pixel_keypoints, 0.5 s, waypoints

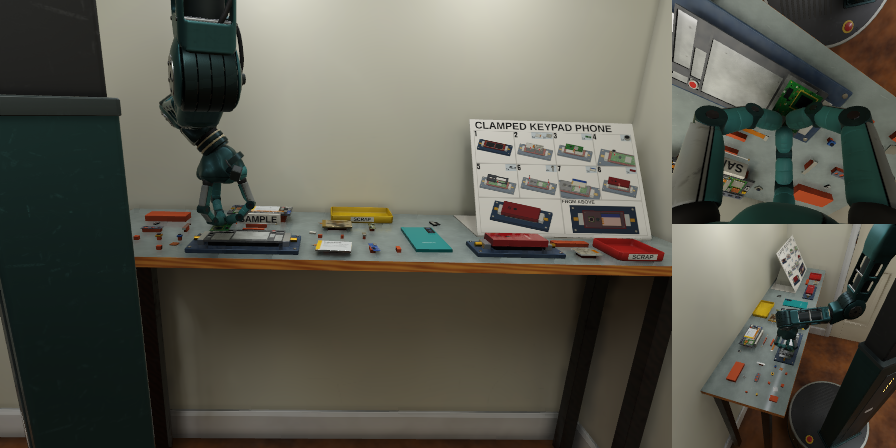R -233 0 884, -2 96 27, -100 -2 -3, 7, tips 0 -11 136, 10 6 137, -10 6 137. Base. Camera 296, 3 -96 -28

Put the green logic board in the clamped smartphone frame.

R385421505394507505384506505t500501499i494496496m506497496 B500500500
